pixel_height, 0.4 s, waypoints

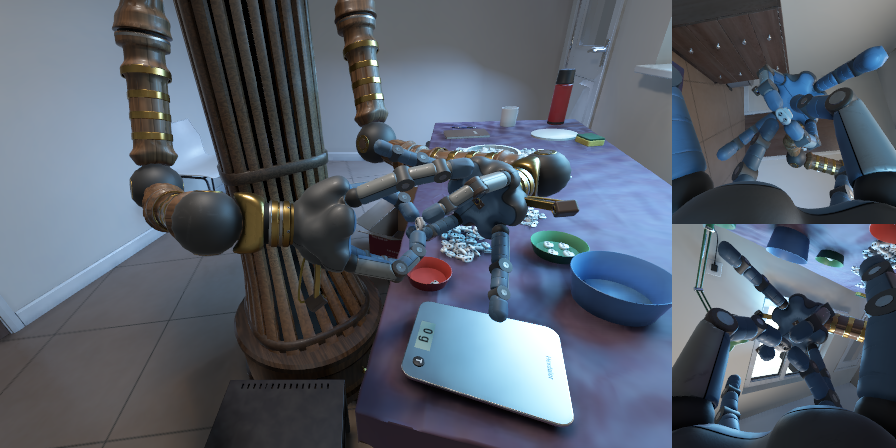R 98 228 393, 96 21 17, -6 -46 89, 18, tips 0 -18 163, 116 0 177, 0 20 163, -116 0 177. L 105 224 395, -86 0 -51, 30 -80 -52, 28, tips 0 24 178, 146 0 158, 0 -24 178, -142 0 161. Camera 446, -4 48 88, 100 9 0

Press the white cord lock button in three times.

R419226218500500500485t500508494i500500499m500487491r500500500 L423223222501500500481t500491495i492500507m500514493r503500502
